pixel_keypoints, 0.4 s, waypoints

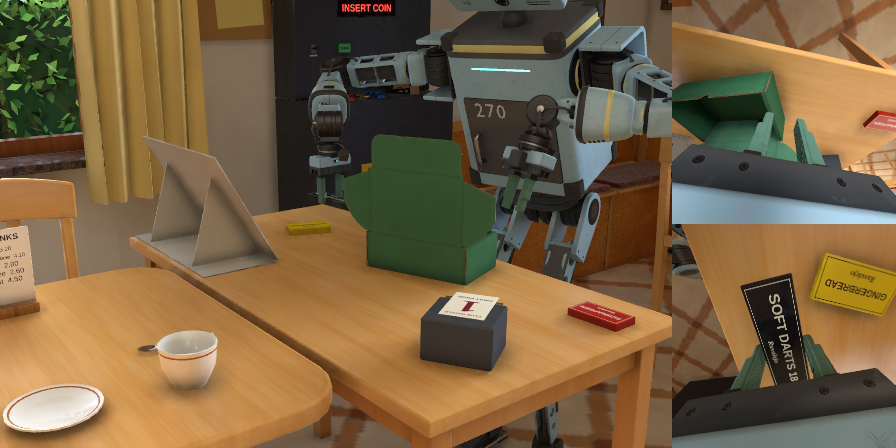R -15 -74 2110, 1 97 26, -77 17 -62, 51. L 389 -43 1646, -30 95 6, 54 23 -81, 30. Base. Camera 541, -1 -97 -26

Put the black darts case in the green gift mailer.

R519387432526451433511457432 L693391500684473500667466500 B500500500
